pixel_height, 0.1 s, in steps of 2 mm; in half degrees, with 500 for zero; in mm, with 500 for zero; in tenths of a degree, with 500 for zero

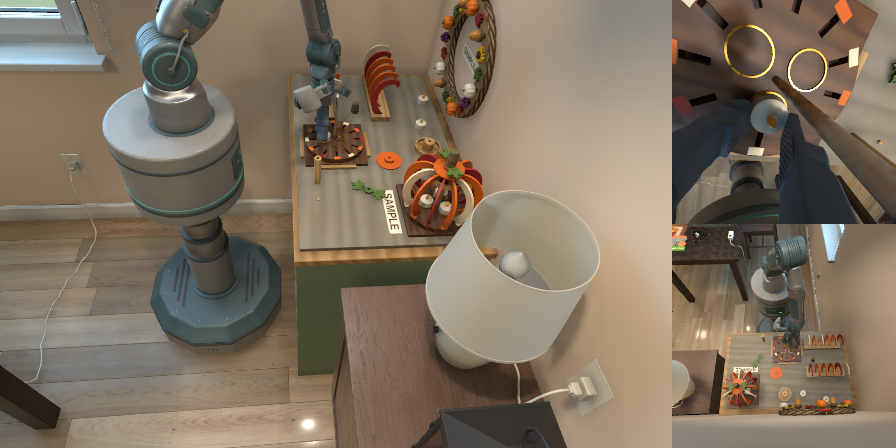R 10 868 1055, 3 96 -27, 9 -27 -96, 34. Base. Camera 1755, 5 77 63, 100 -6 0

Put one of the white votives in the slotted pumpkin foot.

R321135444500500500515 B500500500
